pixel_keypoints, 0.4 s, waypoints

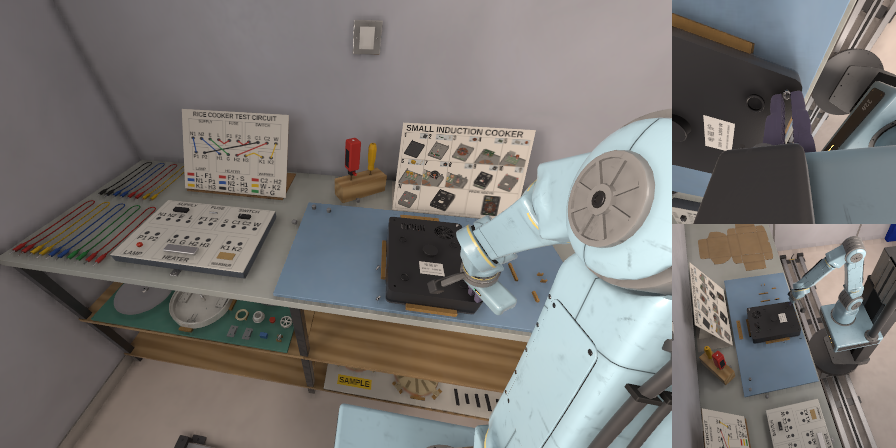R 320 159 599, 28 64 71, 36 62 -70, 8. Base. Camera 599, 0 -74 -67

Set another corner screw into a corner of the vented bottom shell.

R643559502629590510643611493 B500500500
